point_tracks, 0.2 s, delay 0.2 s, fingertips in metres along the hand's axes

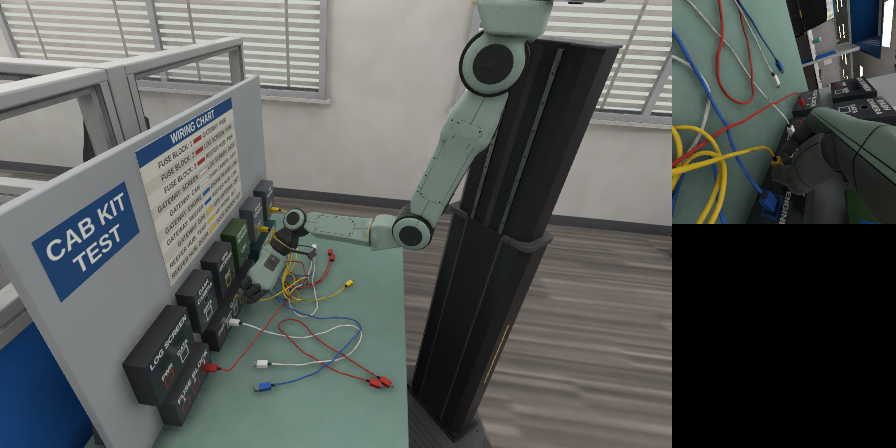R -255 214 1076, -60 62 50, -16 52 -84, 1, tips 21 43 148, 22 71 150, 8 55 76, -13 52 67. Base. Camera 816, 4 -85 -53
0: (270.4, 272.4, 1.017)
1: (250.9, 292.4, 1.085)
2: (248.4, 297.2, 1.067)
3 thumb: (0.021, 0.043, 0.148)
4 index: (0.022, 0.071, 0.150)
5 middle: (0.008, 0.055, 0.076)
6 ring: (-0.013, 0.052, 0.067)
base: (0.000, 0.000, 0.000)

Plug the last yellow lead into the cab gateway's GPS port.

0: (273.5, 272.8, 1.016)
1: (253.8, 292.7, 1.084)
2: (251.3, 297.4, 1.067)
3 thumb: (0.028, 0.080, 0.131)
4 index: (0.028, 0.035, 0.132)
